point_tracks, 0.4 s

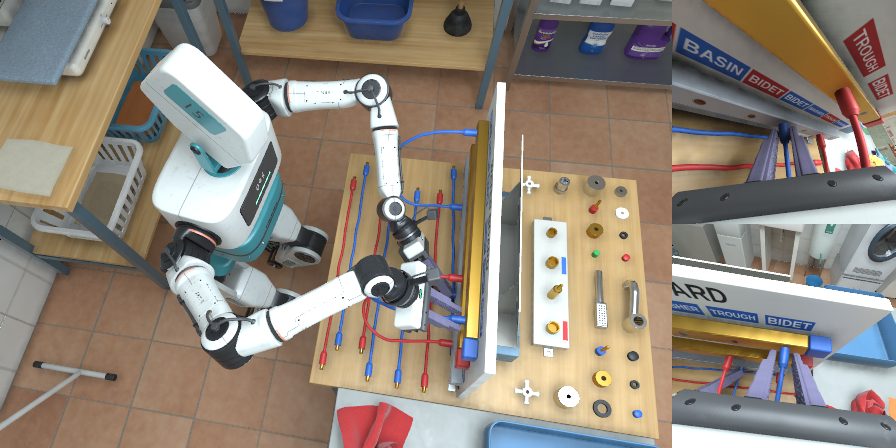R 248 198 1072, 69 40 60, -16 90 -41, 28. L 287 173 1323, 57 81 11, -17 25 -95, 21. Base. Camera 2159, -8 -43 -90
0: (419.0, 299.2, 1.001)
1: (453.6, 306.1, 1.082)
2: (452.1, 328.2, 1.063)
10: (420.0, 252.3, 1.310)
11: (445.9, 292.6, 1.303)
12: (445.4, 286.7, 1.342)
base: (0.000, 0.000, 0.000)

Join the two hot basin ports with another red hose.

0: (418.8, 298.9, 1.000)
1: (453.1, 305.9, 1.082)
2: (451.6, 328.0, 1.062)
10: (419.8, 252.2, 1.309)
11: (445.5, 293.1, 1.300)
12: (444.9, 286.2, 1.345)
